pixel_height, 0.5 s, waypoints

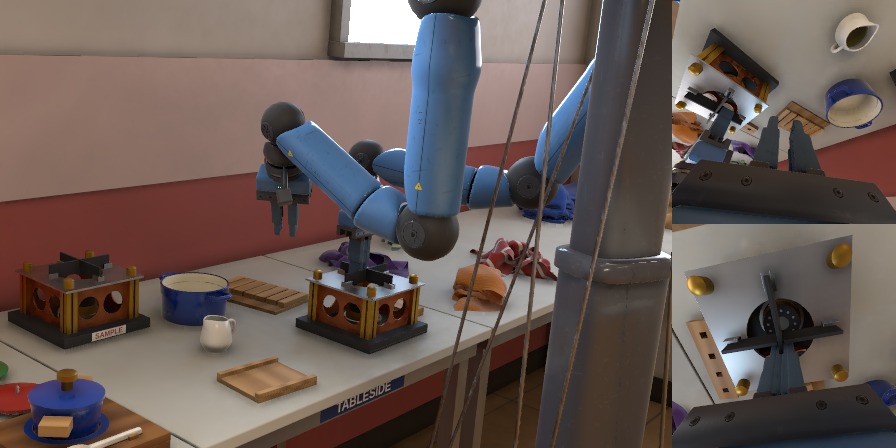R 79 488 1710, 0 100 -1, -65 -1 -76, 3. L -66 385 1602, 5 91 42, -99 0 12, 17. Base. Camera 613, 2 23 97, 100 -7 0

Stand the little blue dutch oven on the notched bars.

R357268125500500500513 L285226228 B500500500
